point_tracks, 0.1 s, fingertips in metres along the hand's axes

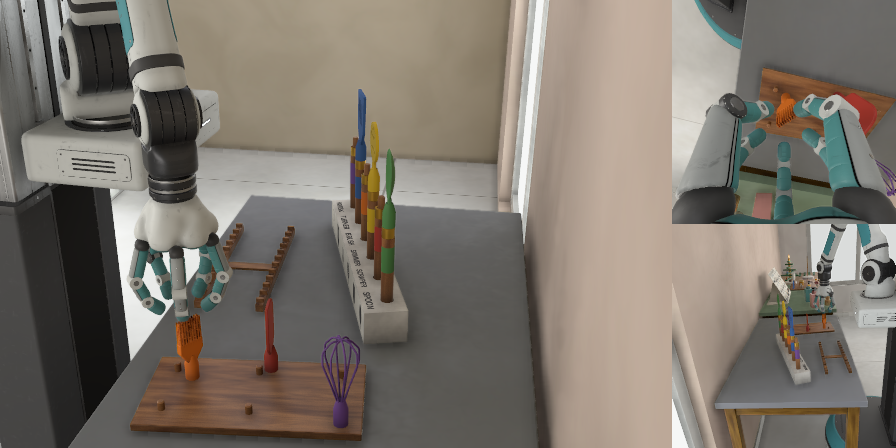R -205 100 1096, 0 92 40, 70 28 -65, 49, tips 0 -33 146, 31 -10 146, 19 26 147, -19 26 147, -31 -10 146. Base. Camera 669, 0 -91 -41
0: (174.7, 215.0, 1.047)
1: (167.5, 288.8, 1.118)
2: (197.4, 306.5, 1.073)
3 thumb: (0.000, -0.033, 0.146)
4 index: (0.031, -0.010, 0.146)
5 middle: (0.019, 0.026, 0.147)
6 ring: (-0.019, 0.026, 0.147)
7 little: (-0.031, -0.010, 0.146)
base: (0.000, 0.000, 0.000)

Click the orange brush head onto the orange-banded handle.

0: (175.2, 218.7, 1.050)
1: (167.9, 291.9, 1.121)
2: (197.9, 309.8, 1.076)
5 middle: (0.019, 0.027, 0.147)
